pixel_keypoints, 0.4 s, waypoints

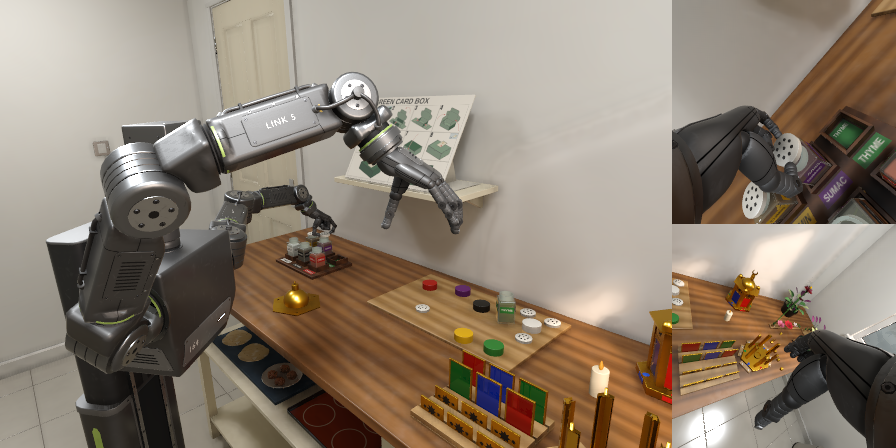R 124 -1 652, 5 96 29, 97 2 -23, 81, tips 13 -10 103, 18 89 104, 3 90 105, -11 90 102, -24 88 86. L -44 46 1711, 5 96 28, -89 17 -43, 22, tips 13 -15 90, 14 -63 91, 6 -37 56, -8 -35 50, -18 -34 45. Base. Camera 1491, -5 -96 -29

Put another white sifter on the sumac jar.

R582376500 L485473501484519503491517500t500498499i501504499m500500500r500500500l500500500 B500500500
